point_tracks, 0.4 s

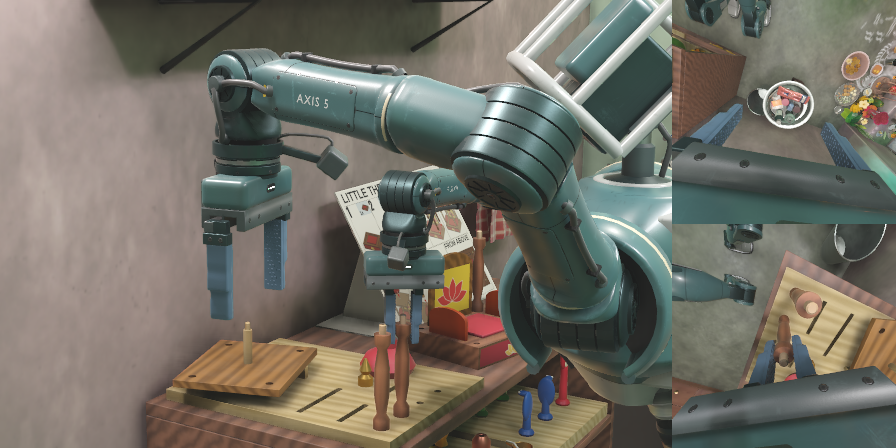R 97 160 1624, 0 98 20, -100 1 -7, 23. L -86 67 1118, 0 98 20, -36 19 -91, 110. Base. Camera 1403, 0 -98 -20
0: (402.9, 252.7, 1.600)
1: (416.4, 333.1, 1.625)
2: (386.9, 333.7, 1.622)
10: (247.3, 171.5, 1.094)
11: (218.6, 306.9, 1.058)
12: (275.5, 275.5, 1.177)
base: (0.000, 0.000, 0.000)

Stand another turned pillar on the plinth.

0: (403.8, 222.0, 1.606)
1: (409.3, 302.8, 1.630)
2: (395.6, 303.0, 1.629)
10: (247.1, 171.4, 1.094)
11: (218.5, 306.8, 1.058)
12: (275.4, 275.5, 1.177)
